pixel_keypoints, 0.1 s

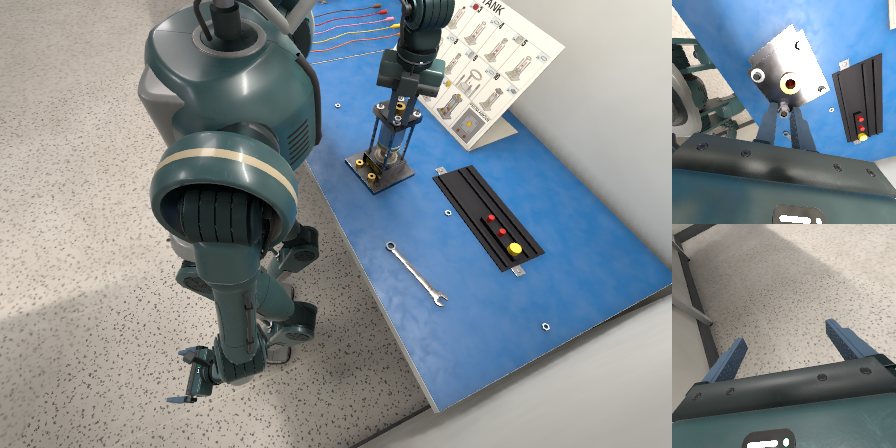R -436 419 988, -86 27 42, 1 -84 55, 110. L 126 -217 720, -8 55 83, 97 23 -6, 19. Base. Camera 1568, 9 -54 -84

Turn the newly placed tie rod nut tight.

R373718500 L576256499571337506552339493
